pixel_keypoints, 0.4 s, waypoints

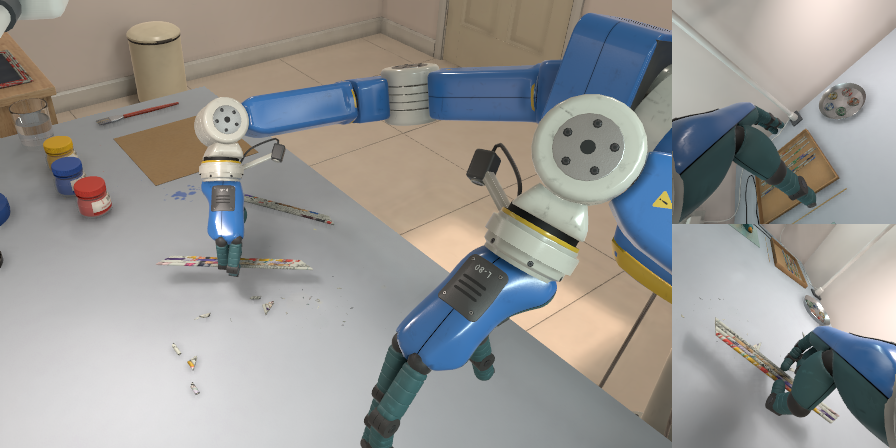R -156 68 1009, -1 81 58, 3 58 -81, 10, tips 17 25 106, 19 57 108, 7 44 65. L 76 140 512, -1 81 59, 79 -35 50, 96, tips 15 12 123, 21 -106 124, 4 -106 125. Camera 692, 1 -81 -59

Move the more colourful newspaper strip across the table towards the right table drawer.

R349441543364528537354541544t500501499i501495497m500500500 L612593500645713500540822500
